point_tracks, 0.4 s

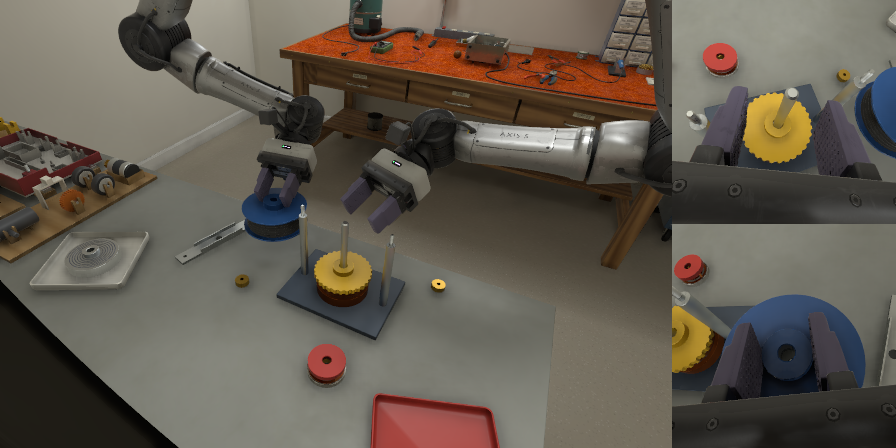R -113 -54 718, -30 87 -39, -95 -21 24, 39. L 44 -20 623, -70 70 -16, -63 -49 61, 54. Base. Camera 531, 2 -79 -61
0: (294.9, 140.9, 0.764)
1: (287.5, 196.3, 0.710)
2: (258.1, 190.0, 0.725)
10: (413.4, 159.6, 0.643)
11: (347.6, 200.0, 0.646)
12: (379.1, 221.9, 0.601)
base: (0.000, 0.000, 0.000)

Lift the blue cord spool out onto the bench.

0: (286.9, 163.3, 0.791)
1: (276.1, 218.0, 0.739)
2: (252.8, 212.4, 0.752)
10: (406.3, 184.8, 0.701)
11: (348.0, 224.8, 0.697)
12: (379.7, 245.3, 0.655)
